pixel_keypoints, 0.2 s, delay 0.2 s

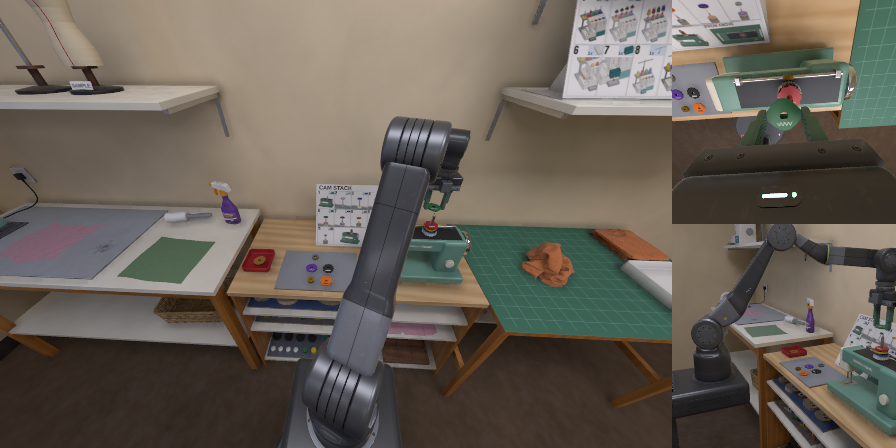R 353 -66 804, -1 79 61, 100 3 -3, 48. Base. Camera 776, 0 -79 -62

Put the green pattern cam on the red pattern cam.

R609430507591475506607476506 B500500500
